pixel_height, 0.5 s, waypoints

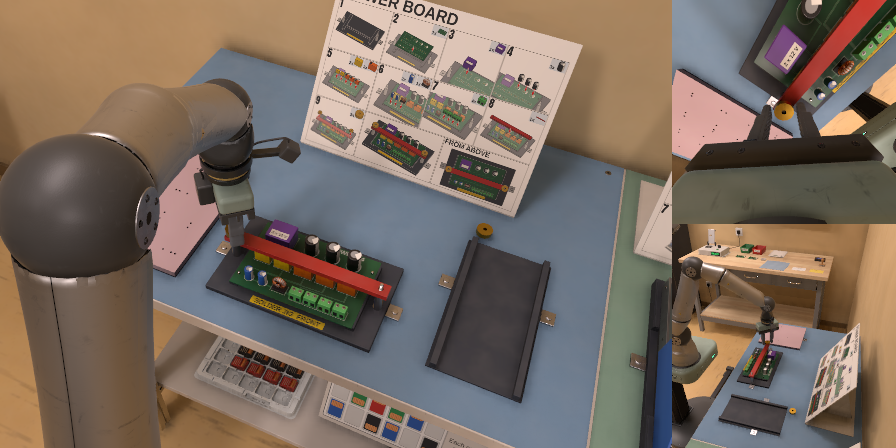R -117 699 584, -1 100 0, 33 0 -94, 35. Base. Camera 760, 4 76 65, 100 -6 0

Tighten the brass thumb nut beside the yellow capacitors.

R232226061500500500465 B500500500
